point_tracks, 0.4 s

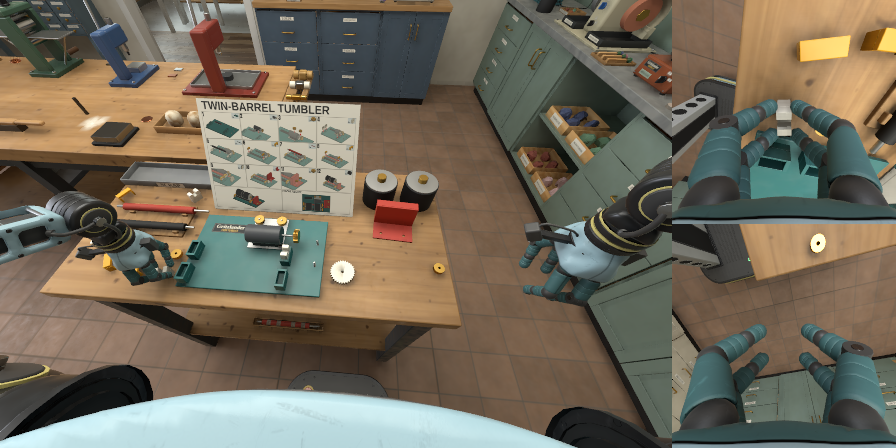R 361 96 431, 0 58 81, 29 -78 56, 35, tips 19 -26 131, 19 26 131, -19 26 131, -19 -26 131. L -429 112 593, 0 58 81, -20 -80 57, 12, tips 18 14 132, 19 -14 132, -19 -14 132, -19 15 132. Base. Camera 582, 0 -58 -81
0: (598.2, 241.8, 0.334)
1: (541.5, 291.5, 0.416)
2: (536.0, 263.5, 0.447)
3: (0.019, -0.026, 0.131)
4: (0.019, 0.026, 0.131)
5: (-0.019, 0.026, 0.131)
6: (-0.019, -0.026, 0.131)
10: (124.0, 243.7, 0.495)
11: (160.2, 263.1, 0.602)
12: (157.4, 275.0, 0.584)
13: (0.018, 0.014, 0.132)
14: (0.019, -0.014, 0.132)
15: (-0.019, -0.014, 0.132)
16: (-0.019, 0.015, 0.132)
base: (0.000, 0.000, 0.000)

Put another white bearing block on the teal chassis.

0: (597.9, 241.7, 0.334)
1: (541.3, 291.3, 0.416)
2: (535.8, 263.4, 0.447)
3: (0.019, -0.025, 0.131)
10: (120.1, 240.8, 0.486)
11: (156.9, 263.2, 0.590)
12: (155.1, 270.7, 0.578)
13: (0.018, 0.001, 0.126)
14: (0.019, 0.006, 0.122)
15: (-0.019, 0.007, 0.122)
16: (-0.019, -0.006, 0.122)
